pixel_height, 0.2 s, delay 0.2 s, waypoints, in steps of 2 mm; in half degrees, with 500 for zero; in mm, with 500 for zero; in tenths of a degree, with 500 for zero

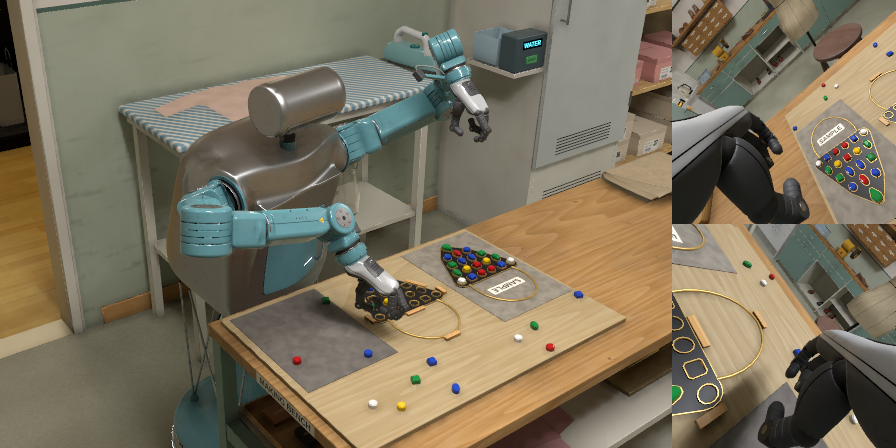R 99 961 1428, 0 100 0, 85 0 -53, 21, tips 17 22 106, 17 72 107, 6 44 74. L 316 726 1816, 0 100 -1, -65 0 76, 21, tips 16 -22 107, 17 -72 108, 6 -44 74. Base. Camera 1842, 0 46 89, 100 -1 0

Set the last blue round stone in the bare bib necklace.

R368344431499472500501t500500500i500500500m500499499 L467139558500500500501t500500500i500500500m500500499 B500500500
